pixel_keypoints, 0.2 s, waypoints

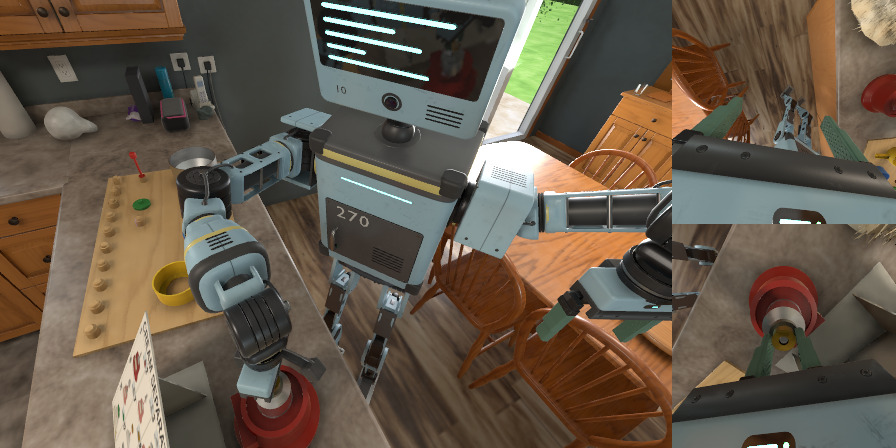R -117 281 562, -6 72 69, -15 67 -72, 31. L 365 158 460, -6 73 69, -100 -3 -5, 110. Base. Camera 797, 6 -72 -69

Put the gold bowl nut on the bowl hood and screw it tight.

R428688499441716493427752504 L806587499 B500500500
